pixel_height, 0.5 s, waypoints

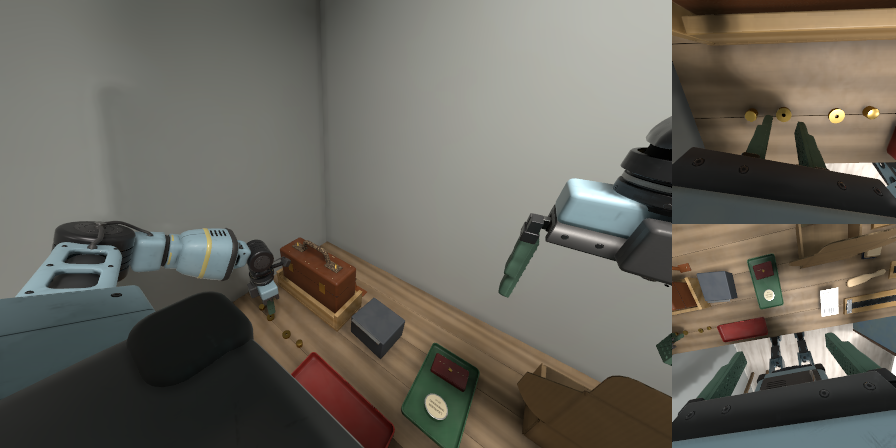R 243 189 146, 0 100 0, 78 0 -62, 110. L -216 601 487, 0 100 0, 56 0 -83, 32. Base. Camera 658, 0 51 86, 100 0 0

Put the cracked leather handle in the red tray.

R580311469 L278268190500569499500 B500500500
